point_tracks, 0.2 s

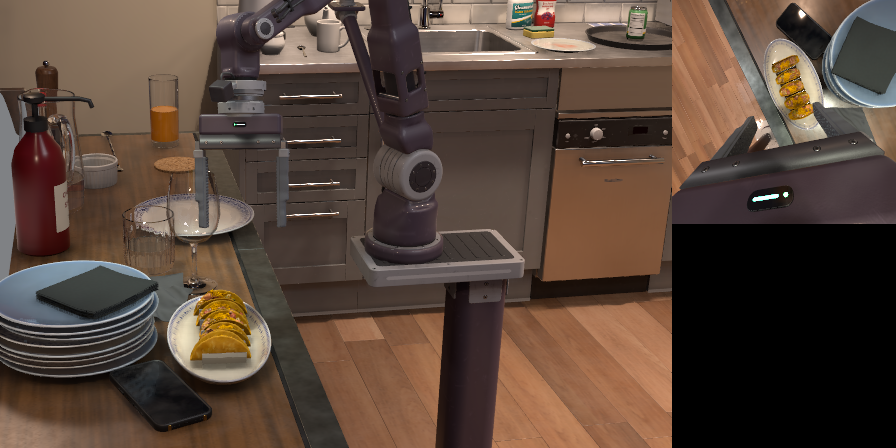R -129 -7 1554, 1 100 5, -100 1 2, 96. Camera 1656, 3 -94 -35
0: (240.5, 131.0, 1.547)
1: (283.5, 217.4, 1.552)
2: (200.0, 218.1, 1.555)

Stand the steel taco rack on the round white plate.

0: (227.4, 165.4, 1.546)
1: (271.7, 251.2, 1.544)
2: (187.0, 253.5, 1.537)
